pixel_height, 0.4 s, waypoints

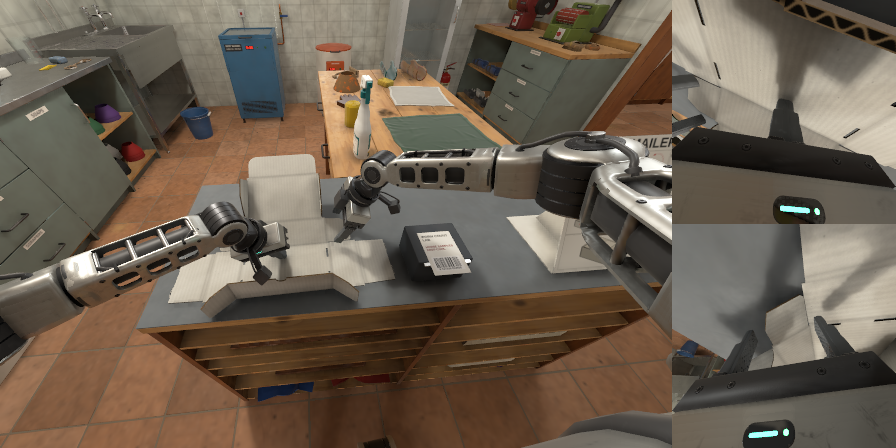R 6 463 452, -39 91 16, 4 20 -98, 80. L -135 486 371, 26 89 38, -94 32 -10, 0. Base. Head -10 46. Camera 503, 0 72 70, 100 0 0

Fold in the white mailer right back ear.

R333229037514506501500 L281256001499500501503 B500500500
